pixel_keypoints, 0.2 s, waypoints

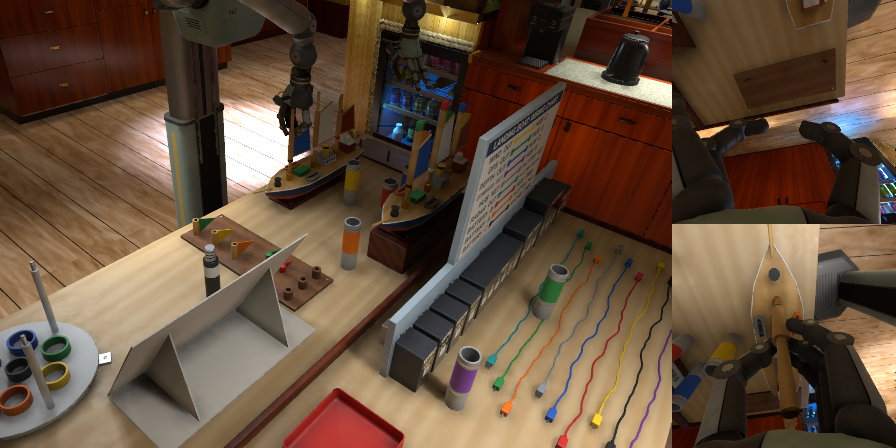R -126 -285 1552, -15 78 60, -78 -47 41, 2, tips 0 -13 145, 23 11 147, 0 6 146, -23 5 147. L 229 -490 1750, -8 82 57, -56 -51 66, 32, tips 0 26 129, 23 -103 129, 0 -24 131, -23 -103 129. Base. Camera 1726, 7 -82 -57

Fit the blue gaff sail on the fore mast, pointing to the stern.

R462303500462362499454355501t500497500i500503500m500503500r500504500 L571232500560281502571290498t500500500m500500500r500500500 B500500500
